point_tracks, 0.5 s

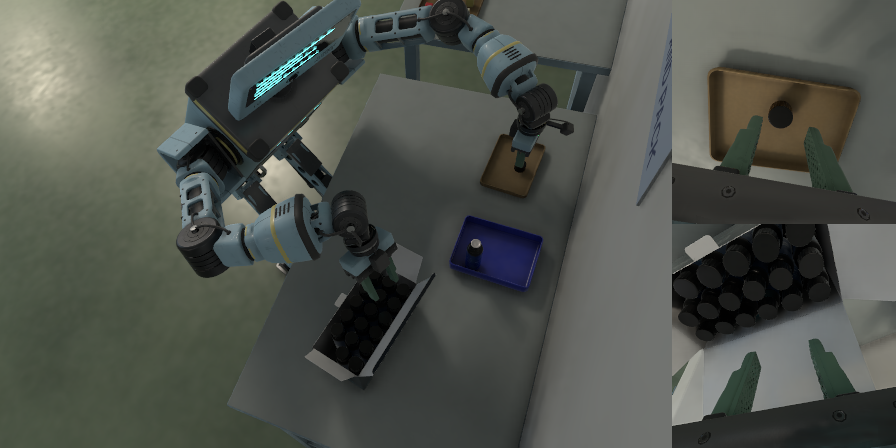R 101 130 1191, 36 72 60, 72 -62 31, 50. L 497 -182 1482, 15 48 86, -50 79 -35, 44. Base. Camera 2136, -14 -48 -86
0: (363.7, 245.1, 1.120)
1: (370.7, 295.0, 1.180)
2: (393.5, 273.5, 1.202)
10: (529.6, 125.7, 1.378)
11: (518.0, 163.3, 1.471)
12: (527.3, 145.5, 1.493)
base: (0.000, 0.000, 0.000)

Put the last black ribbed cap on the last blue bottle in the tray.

0: (397.5, 201.8, 1.181)
1: (425.3, 253.5, 1.187)
2: (419.5, 240.8, 1.252)
10: (529.7, 125.6, 1.378)
11: (518.1, 163.2, 1.470)
12: (527.3, 145.4, 1.493)
